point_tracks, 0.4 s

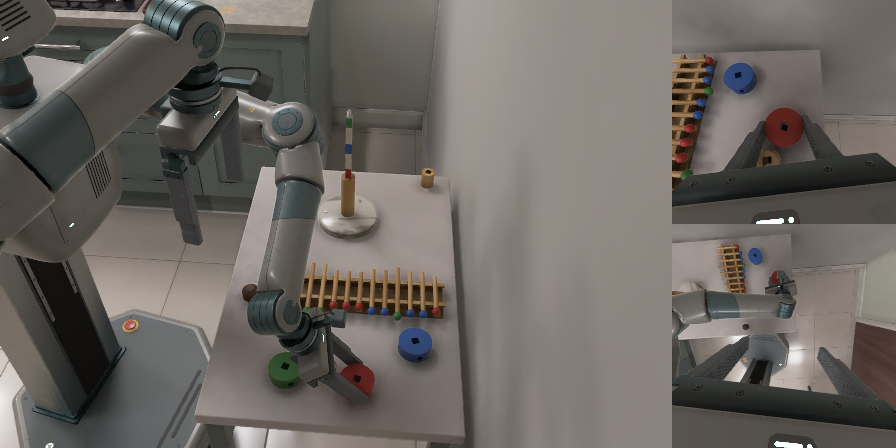R -170 -31 901, 0 72 69, -30 66 -69, 128. L 40 294 1210, 54 58 61, 8 69 -72, 66. Base. Camera 1082, 0 -72 -69
0: (201.3, 130.4, 0.817)
1: (235.0, 168.9, 0.952)
2: (189.5, 236.7, 0.850)
10: (320.7, 350.6, 1.137)
11: (358.7, 399.8, 1.179)
12: (353.8, 360.4, 1.241)
base: (0.000, 0.000, 0.000)

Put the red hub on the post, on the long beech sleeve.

0: (201.3, 129.8, 0.818)
1: (235.0, 168.6, 0.952)
2: (189.5, 236.1, 0.850)
10: (330.9, 296.6, 1.129)
11: (368.9, 345.1, 1.176)
12: (363.1, 312.5, 1.230)
